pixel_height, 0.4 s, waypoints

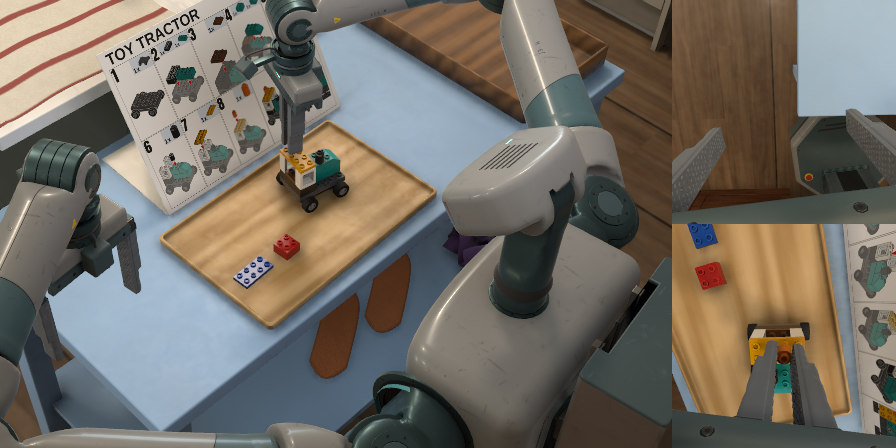R -35 1223 1298, 0 100 0, -43 0 90, 14. L -280 1110 841, 0 100 0, 61 0 79, 128. Camera 1358, 2 74 67, 100 -3 0

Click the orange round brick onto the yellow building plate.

R291145124500500500486 L093314248500500500500
